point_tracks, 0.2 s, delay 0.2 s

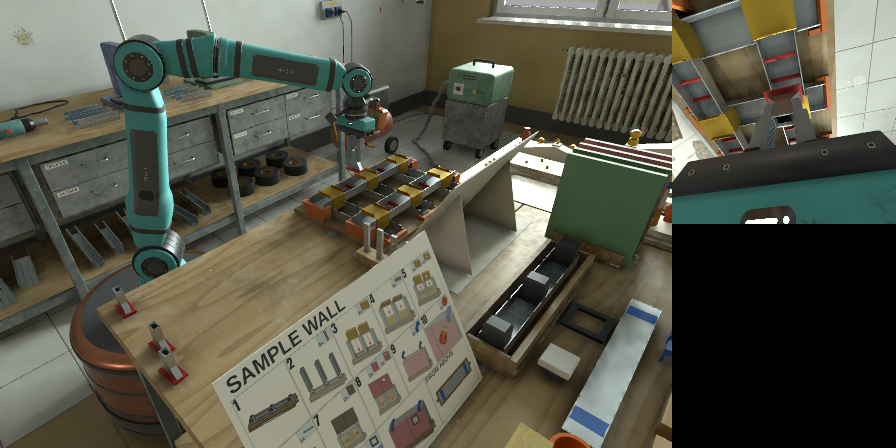R 60 -210 1275, 3 85 53, -71 -36 61, 22. Base. Camera 664, -4 -84 -53
0: (354.4, 115.8, 1.212)
1: (359.7, 156.2, 1.263)
2: (349.7, 152.7, 1.288)
base: (0.000, 0.000, 0.000)

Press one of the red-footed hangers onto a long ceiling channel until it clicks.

0: (377.7, 108.8, 1.286)
1: (379.4, 146.2, 1.344)
2: (374.7, 144.8, 1.356)
